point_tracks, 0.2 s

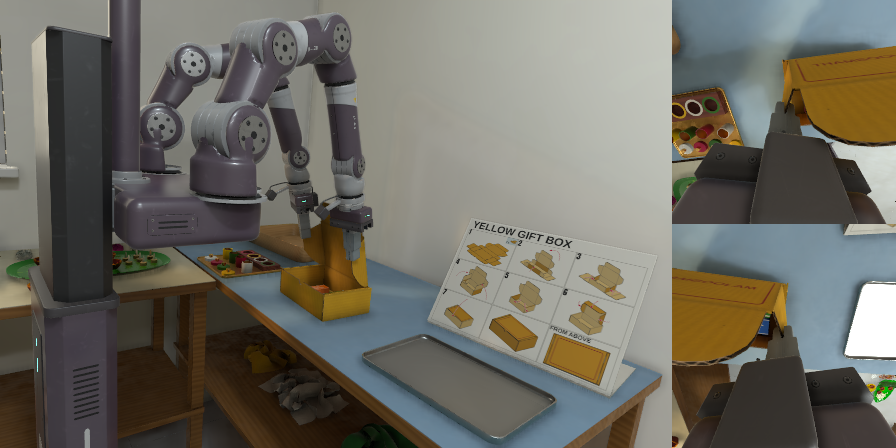R 41 75 1081, 6 94 34, 78 17 -60, 3. L -89 27 1271, 9 95 29, 28 26 -92, 2. Base. Camera 435, 9 -98 -18
0: (349.5, 206.8, 1.041)
1: (348.2, 252.3, 1.088)
2: (355.5, 254.2, 1.074)
10: (299.4, 192.2, 1.236)
11: (305.1, 233.5, 1.261)
12: (303.5, 231.4, 1.282)
base: (0.000, 0.000, 0.000)

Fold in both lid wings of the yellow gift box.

0: (343.8, 209.4, 1.038)
1: (343.8, 253.4, 1.092)
2: (350.4, 256.2, 1.076)
10: (294.8, 195.0, 1.225)
11: (304.4, 235.9, 1.252)
12: (301.3, 234.0, 1.273)
